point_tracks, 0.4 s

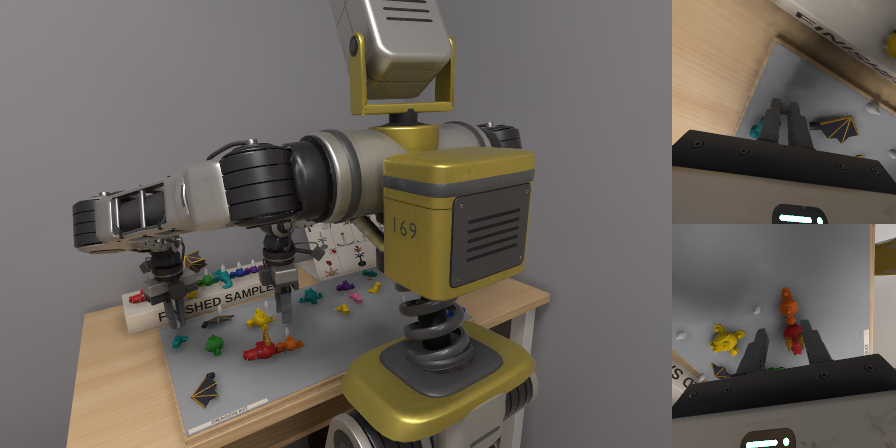R -116 196 849, 3 96 27, 38 24 -89, 43. L -392 241 940, 5 96 27, 70 -23 68, 11. Base. Camera 516, -4 -96 -27
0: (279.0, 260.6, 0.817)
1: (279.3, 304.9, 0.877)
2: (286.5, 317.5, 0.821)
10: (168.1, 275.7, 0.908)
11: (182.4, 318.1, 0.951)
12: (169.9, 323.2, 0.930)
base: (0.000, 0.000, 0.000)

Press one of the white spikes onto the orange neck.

0: (312.5, 249.5, 0.896)
1: (308.7, 291.5, 0.953)
2: (322.4, 300.5, 0.903)
10: (197.7, 265.2, 0.875)
11: (209.0, 310.5, 0.915)
12: (201.0, 313.8, 0.901)
